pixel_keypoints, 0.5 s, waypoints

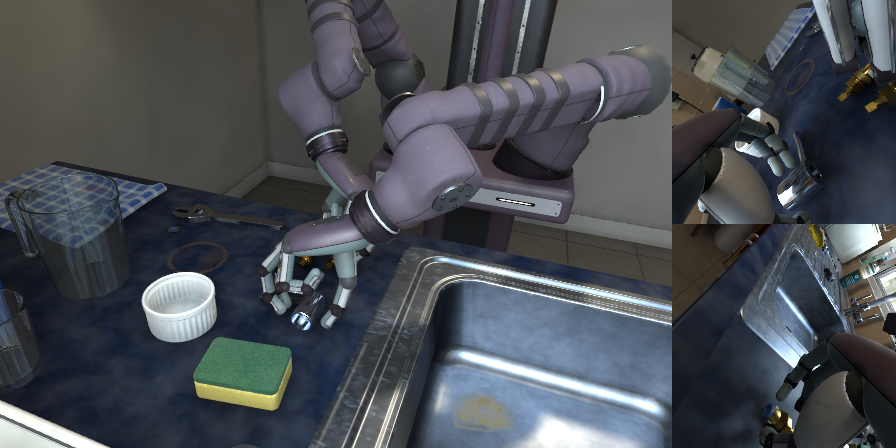R 12 42 750, -20 95 22, 84 28 -47, 16, tips 15 19 139, 15 65 140, 6 35 80, -9 32 70, -22 32 63. L -39 111 620, -24 92 32, 92 32 -23, 46, tips 15 -11 139, 24 -73 140, 6 -72 140, -9 -32 70, -22 -32 62. Camera 433, 1 -86 -50

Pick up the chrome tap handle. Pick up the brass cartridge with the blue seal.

R522430501t500500500i500500500m500500500r500500500l500500500 L490503502t500500500i500501500m500500500r500500500l500500500
